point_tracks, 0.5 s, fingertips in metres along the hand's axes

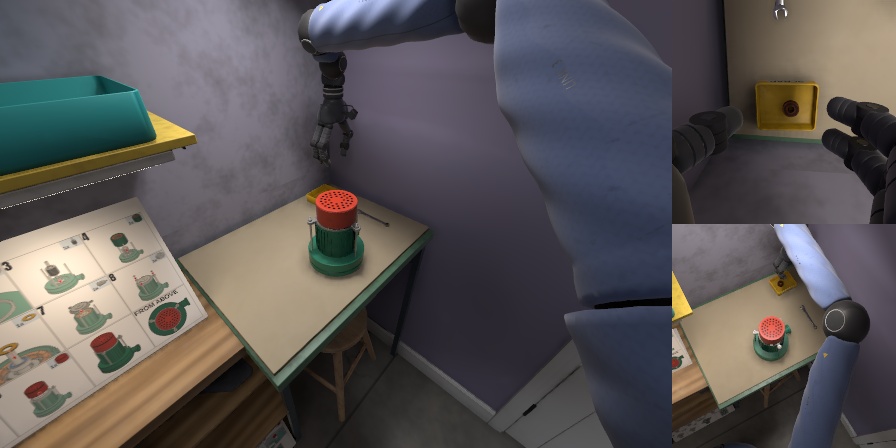R -7 -232 873, 1 80 60, -68 45 -58, 71, tips 0 -47 175, 15 46 177, -15 46 177. Base. Head -8 36. Camera 535, 0 -80 -60
0: (332.5, 116.7, 0.800)
1: (341.9, 150.1, 0.899)
2: (323.5, 158.1, 0.846)
3 thumb: (0.000, -0.047, 0.175)
4 index: (0.015, 0.046, 0.177)
5 middle: (-0.015, 0.046, 0.177)
base: (0.000, 0.000, 0.000)
head: (-0.147, 0.632)

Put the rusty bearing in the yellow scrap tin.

0: (332.8, 115.9, 0.798)
1: (342.2, 149.6, 0.897)
2: (323.8, 157.5, 0.844)
3 thumb: (0.000, -0.047, 0.176)
head: (-0.145, 0.632)
